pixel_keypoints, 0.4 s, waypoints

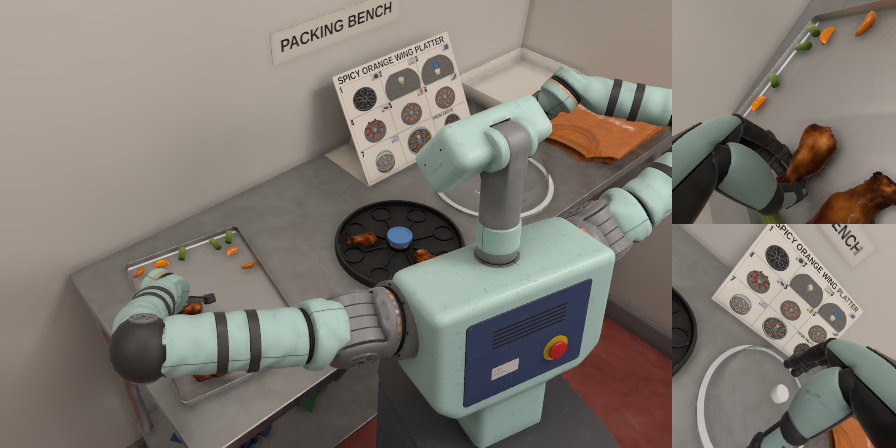R 396 -183 1383, 1 75 66, -42 -60 69, 81, tips 13 -10 103, 18 89 104, 3 90 105. L -336 190 1310, 0 74 67, 38 62 -68, 15, tips 13 -26 104, 18 -54 105, 4 -53 104. Base. Camera 1024, -1 -75 -66

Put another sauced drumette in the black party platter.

R685306500689394500662360500 L336549487347614491346604484t501490497i500509497m500502499
